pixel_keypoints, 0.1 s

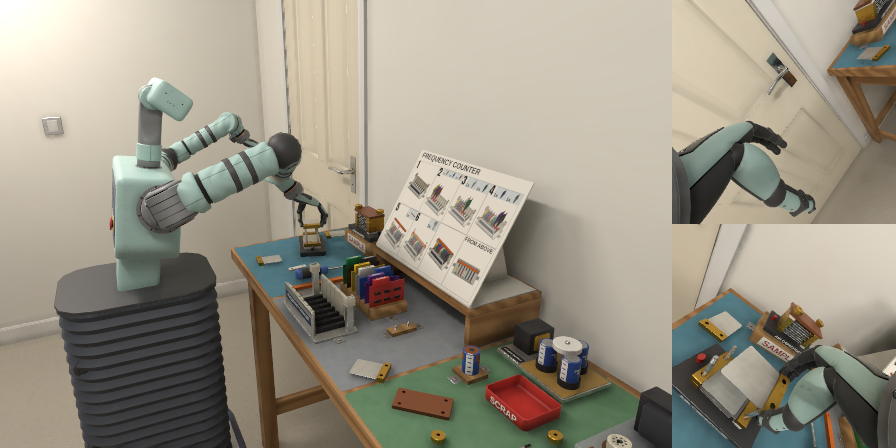R -80 -2 1681, 3 93 36, 99 -6 9, 51, tips 13 8 104, 17 71 105, 4 72 105. L -314 -238 2095, 3 94 33, -97 11 -23, 66, tips 13 0 105, 18 -79 105, 3 -79 105. Base. Camera 658, -2 -94 -33

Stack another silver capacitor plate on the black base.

R473447501466501502483500501t501520497i500488499m499492498 L420367500410413499434410501t500500500i500500500m500500500 B500500500
